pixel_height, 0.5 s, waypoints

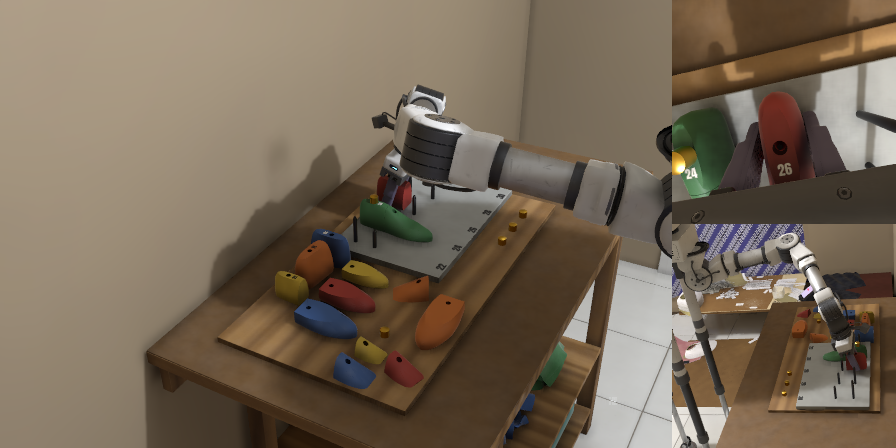R 80 873 1472, -26 95 16, 52 0 86, 35. Base. Camera 928, -2 54 84, 100 4 0

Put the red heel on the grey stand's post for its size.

R392201041500500500514 B500500500
